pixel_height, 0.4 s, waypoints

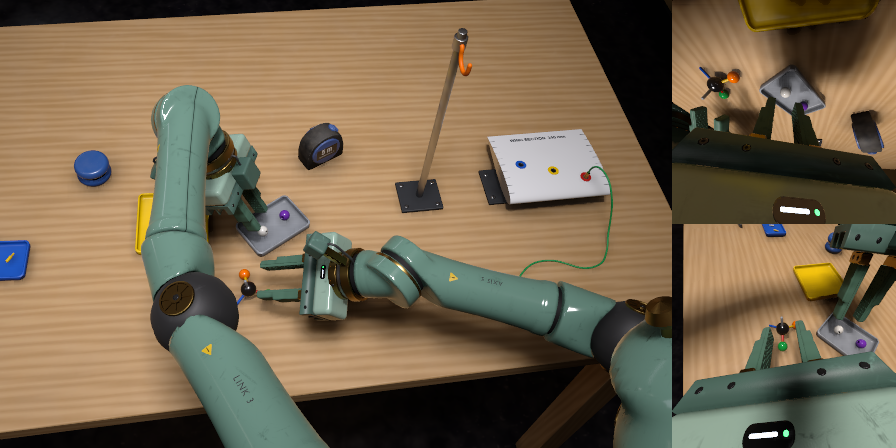R -41 903 495, -82 54 21, 6 -28 96, 32. L -69 907 608, 41 91 -9, 24 -1 97, 24. Camera 962, 5 83 55, 100 -6 0

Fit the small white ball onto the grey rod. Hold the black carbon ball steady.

R263283042485512521500 L255216049
